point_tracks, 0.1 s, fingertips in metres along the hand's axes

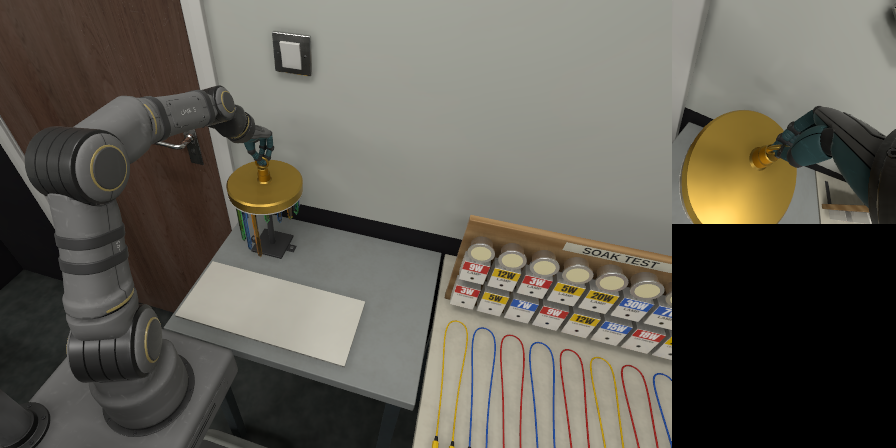R -175 -147 967, -2 72 70, 62 -54 57, 0, tips 9 39 103, 18 40 103, 7 44 105. Base. Camera 847, 1 -72 -69
0: (253.7, 113.6, 0.884)
1: (256.7, 162.0, 0.962)
2: (262.9, 158.1, 0.973)
3 thumb: (0.009, 0.039, 0.103)
4 index: (0.018, 0.040, 0.103)
5 middle: (0.007, 0.044, 0.105)
base: (0.000, 0.000, 0.000)

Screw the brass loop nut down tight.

0: (254.4, 112.6, 0.884)
1: (257.1, 160.9, 0.962)
2: (264.5, 157.8, 0.971)
3 thumb: (0.021, 0.073, 0.079)
4 index: (0.015, 0.027, 0.096)
5 middle: (0.003, 0.025, 0.092)
